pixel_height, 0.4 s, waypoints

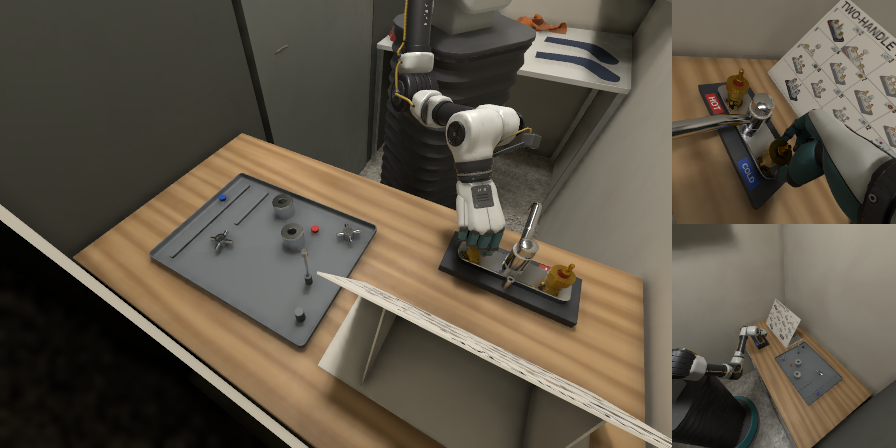R 271 510 374, 12 99 0, 4 0 -100, 22, tips 11 20 125, 17 70 125, 6 44 70, -10 40 63, -22 40 57. Base. Camera 589, -3 76 65, 100 4 0

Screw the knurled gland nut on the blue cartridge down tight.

R479241080500500500507t500495499i501504500m500500500r500500500l500500500 B500500500
